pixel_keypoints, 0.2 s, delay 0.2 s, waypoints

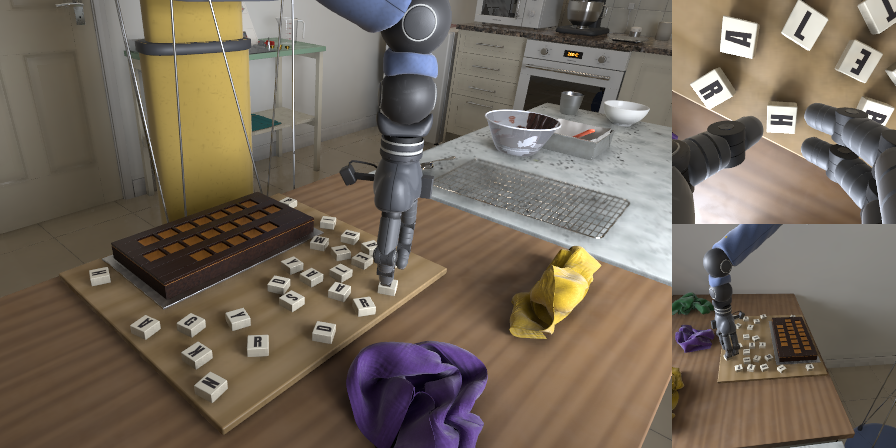R 85 62 788, -4 89 46, 27 -43 86, 32, tips 0 -28 176, 15 26 178, -15 26 178. Base. Camera 475, 4 -89 -46

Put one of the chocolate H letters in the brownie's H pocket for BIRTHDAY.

R559461510549578506555551511t500498501i500502501m500502501 B500501500
